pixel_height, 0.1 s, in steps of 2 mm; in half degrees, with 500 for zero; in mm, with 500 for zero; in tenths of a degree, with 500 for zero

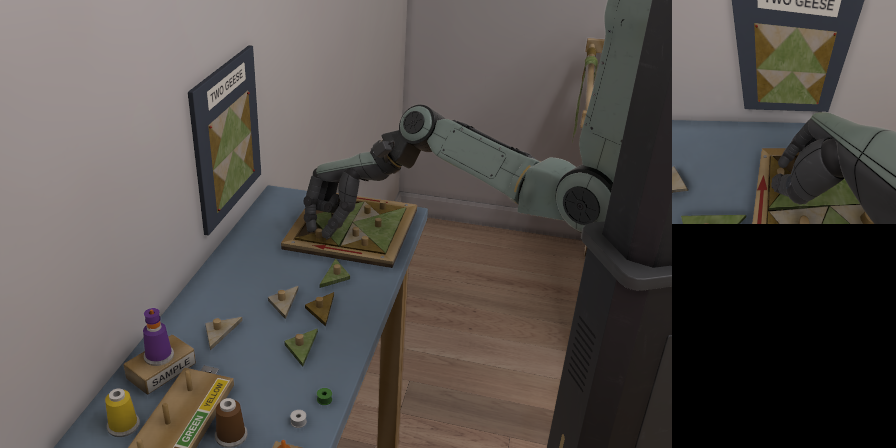R -31 716 1172, -33 86 -38, -79 -3 61, 4, tips 19 40 149, 21 74 150, 8 53 84, -13 49 75. Base. Camera 1603, 0 52 86, 100 1 0

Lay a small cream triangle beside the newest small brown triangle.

R320226444500500500504t500497500i499502500m500500503r500500504 B500500500
